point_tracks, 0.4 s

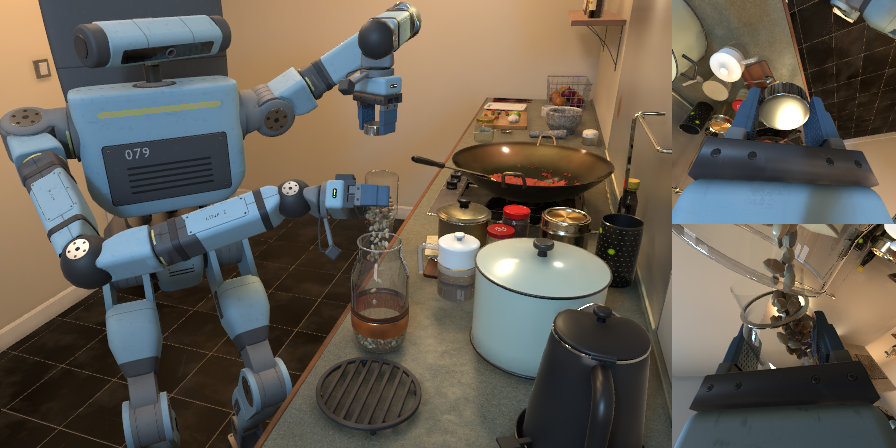R 90 -43 1008, 99 3 -15, 14 22 97, 63. L 87 -209 1137, 3 92 39, -63 -29 72, 52. Camera 640, -3 -92 -40
0: (320.0, 198.7, 1.026)
1: (381.6, 194.4, 0.968)
2: (384.1, 205.8, 1.048)
10: (376.1, 65.7, 1.090)
11: (364.6, 121.8, 1.163)
12: (388.0, 127.1, 1.111)

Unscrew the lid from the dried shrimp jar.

0: (319.5, 199.7, 1.020)
1: (381.5, 198.0, 0.966)
2: (383.9, 204.1, 1.037)
10: (376.0, 65.7, 1.090)
11: (366.1, 122.1, 1.159)
12: (386.3, 126.6, 1.114)
